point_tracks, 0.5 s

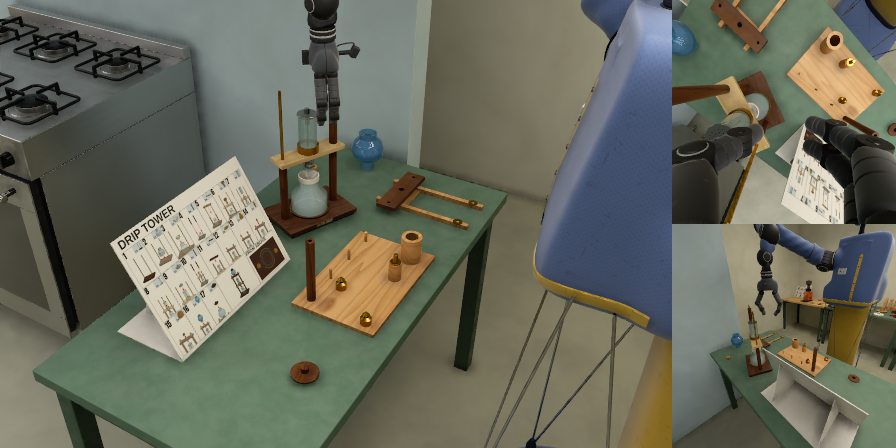R -26 -274 1745, 2 83 55, 14 55 -83, 49, tips 0 -36 177, 15 35 178, -15 35 178. Base. Camera 1136, 0 -82 -57
0: (322.7, 62.1, 1.679)
1: (322.4, 103.7, 1.774)
2: (326.1, 115.7, 1.716)
3: (0.000, -0.036, 0.177)
4: (0.015, 0.035, 0.178)
5: (-0.015, 0.035, 0.178)
base: (0.000, 0.000, 0.000)

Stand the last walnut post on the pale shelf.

0: (316.7, 107.4, 1.628)
1: (315.8, 147.5, 1.724)
2: (320.0, 161.6, 1.667)
3: (0.000, -0.036, 0.176)
4: (0.015, 0.036, 0.178)
5: (-0.015, 0.036, 0.177)
